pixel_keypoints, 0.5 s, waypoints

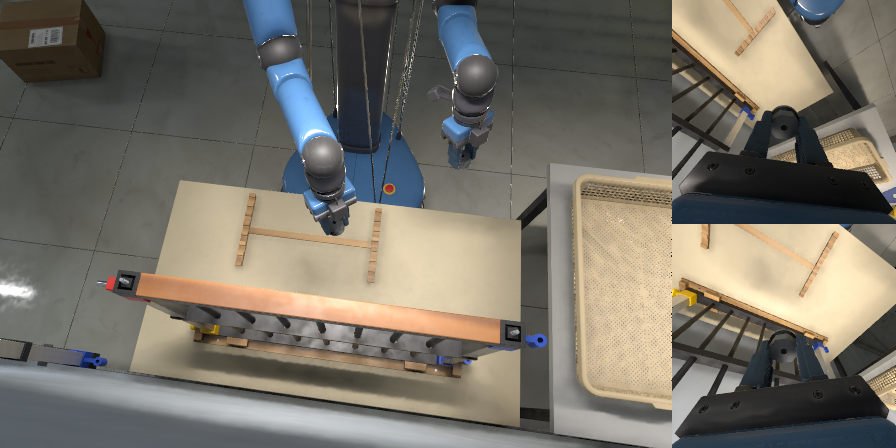R -3 -2 1049, 9 53 85, 88 -44 18, 34. L 279 -149 1063, 11 54 83, 84 -49 21, 34. Base. Camera 2010, -2 -33 -94

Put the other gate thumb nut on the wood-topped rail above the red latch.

R476450316480525321488515323 L658396368656463366653474365 B500500500
